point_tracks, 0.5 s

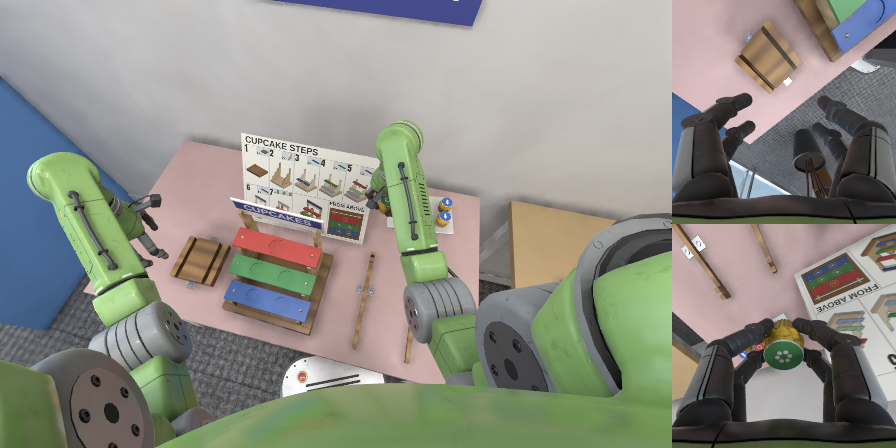R 136 -53 788, 6 40 92, -79 -54 29, 19, tips 18 -18 147, 18 17 146, -18 18 146, -18 -18 146. L -443 48 697, 0 48 88, 53 74 -41, 71, tips 18 44 146, 18 -43 146, -18 -44 147, -18 44 146. Base. Camera 900, 0 -48 -88
0: (390.4, 179.8, 0.678)
1: (391.5, 207.3, 0.782)
2: (379.3, 199.8, 0.793)
3: (0.018, -0.018, 0.147)
4: (0.018, 0.017, 0.146)
5: (-0.018, 0.018, 0.146)
6: (-0.018, -0.018, 0.146)
10: (116.8, 218.0, 0.592)
11: (155.0, 258.1, 0.678)
12: (144.7, 228.5, 0.715)
13: (0.018, 0.044, 0.146)
14: (0.018, -0.043, 0.146)
15: (-0.018, -0.044, 0.147)
16: (-0.018, 0.044, 0.146)
base: (0.000, 0.000, 0.000)

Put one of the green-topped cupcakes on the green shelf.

0: (362.6, 198.3, 0.595)
1: (367.6, 226.1, 0.700)
2: (353.7, 218.8, 0.710)
5: (-0.018, 0.017, 0.146)
10: (116.7, 218.1, 0.591)
11: (155.0, 258.3, 0.678)
12: (144.6, 228.5, 0.715)
14: (0.018, -0.044, 0.147)
